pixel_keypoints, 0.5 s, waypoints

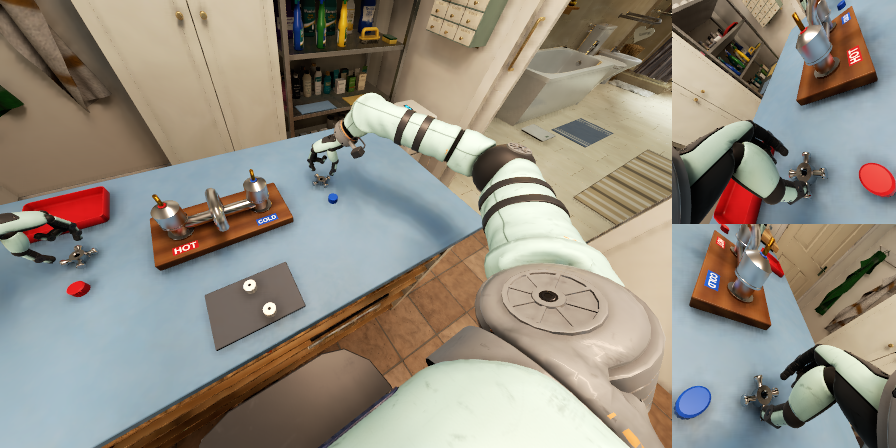R -39 -154 639, -9 61 79, -96 -25 9, 26, tips 12 13 104, 12 66 105, 5 37 62. L -533 44 437, -8 60 79, -28 75 -60, 25, tips 13 -13 104, 13 -65 105, 5 -37 62. Base. Camera 466, 8 -60 -79

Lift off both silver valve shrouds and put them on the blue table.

R487359499494421499476414500t500500500i500500500m500500500 L160471499215549495241517503t500501501i499498501m500500502
